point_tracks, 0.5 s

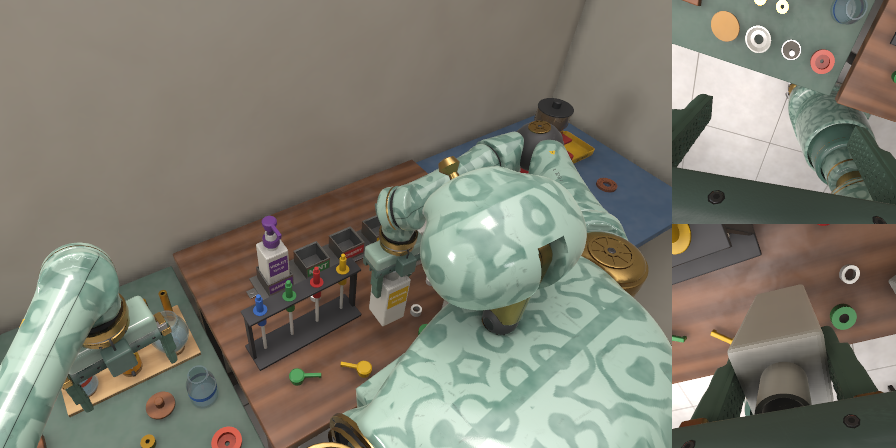R 108 121 1043, -3 71 70, 87 -33 37, 55. L -285 210 722, -1 71 71, 79 -42 44, 110. Base. Camera 993, 2 -71 -71
0: (395.8, 242.5, 0.958)
1: (373.6, 290.8, 1.029)
2: (404.8, 276.8, 1.056)
10: (102.1, 326.3, 0.637)
11: (172.3, 350.7, 0.750)
12: (81.0, 402.7, 0.693)
base: (0.000, 0.000, 0.000)

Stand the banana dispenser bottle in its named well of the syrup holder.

0: (397.7, 168.8, 0.958)
1: (376.4, 221.9, 1.030)
2: (406.1, 209.5, 1.056)
10: (102.2, 326.2, 0.637)
11: (172.3, 350.7, 0.750)
12: (81.0, 402.7, 0.693)
